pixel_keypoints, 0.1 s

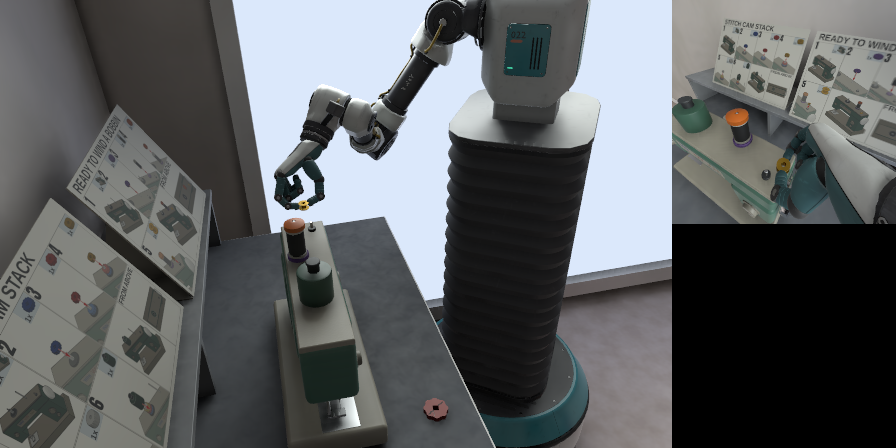R -64 -29 1060, 23 97 5, -94 23 -24, 7, tips 18 31 107, 18 61 108, 6 45 63, -10 43 56, -22 41 51. Base. Camera 813, -8 -84 -53

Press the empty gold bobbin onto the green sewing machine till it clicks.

R454392501473478500464482502t499504497i501495498m500500499r500500500l500500500 B500500500
